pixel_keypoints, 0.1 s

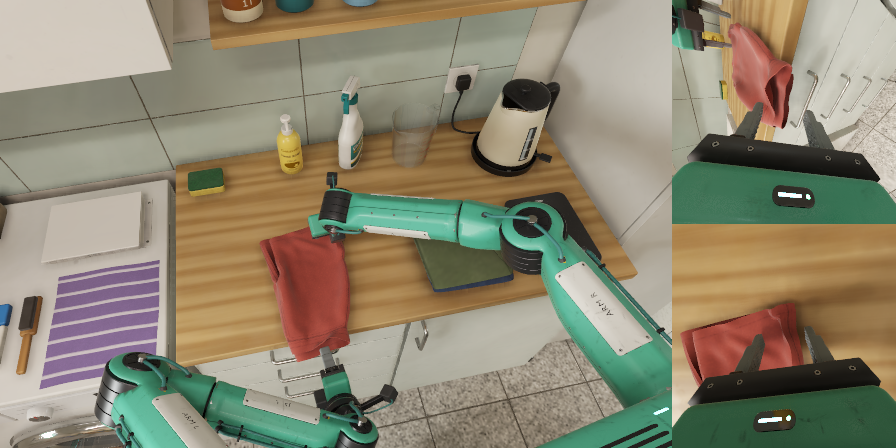R -14 17 1144, -9 22 97, 96 -23 14, 60. L -16 298 965, -22 -34 91, 18 91 38, 60. Base. Camera 1871, -2 -56 -83

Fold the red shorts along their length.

R497487481478510483510499483 B500500500
